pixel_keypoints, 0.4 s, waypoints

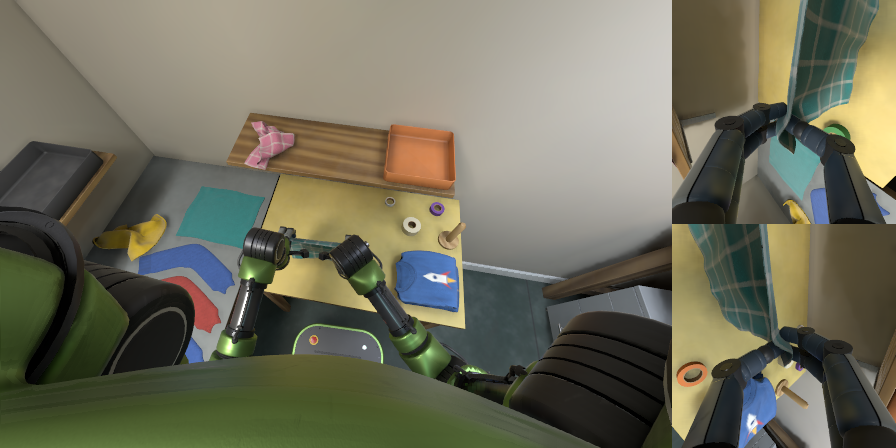R 48 64 800, 9 -33 94, 9 -94 -34, 0, tips 0 -4 142, 12 4 144, -12 5 144. L -147 42 813, 9 -33 94, -9 94 34, 0, tips 0 4 142, 12 -4 145, -12 -6 144. Base. Camera 957, 0 -46 -89

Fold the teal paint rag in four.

R514541548515524543515516545t500514492i500488494m500488494 L446529547456516544456504543t500486492i500512494m500512495 B500500500
